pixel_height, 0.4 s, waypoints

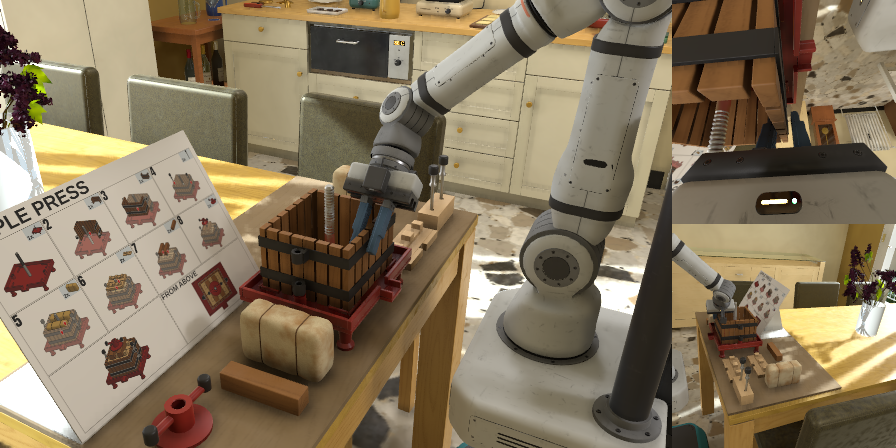R 43 472 835, -32 74 -59, 88 1 -47, 19. Camera 625, 0 46 89, 100 0 0

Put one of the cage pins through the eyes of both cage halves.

R368209199512500493500
